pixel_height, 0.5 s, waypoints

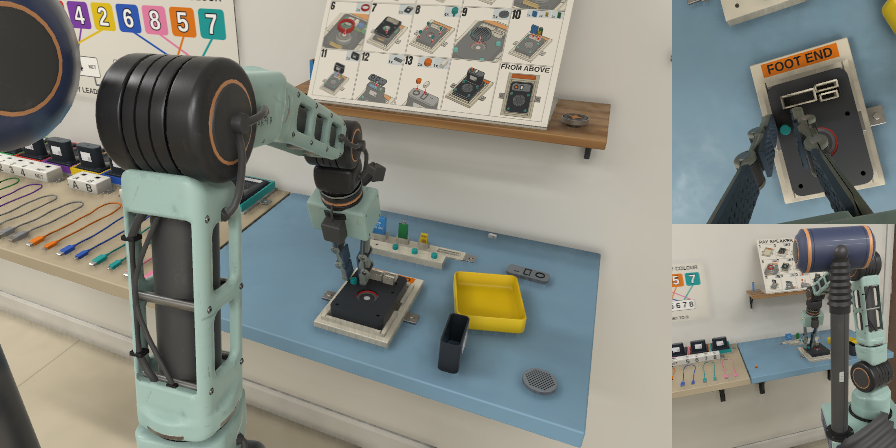R 28 520 791, 12 94 31, 90 2 -43, 20. Base. Camera 578, 0 48 88, 100 1 0

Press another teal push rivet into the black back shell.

R360256074499499499499 B500500500
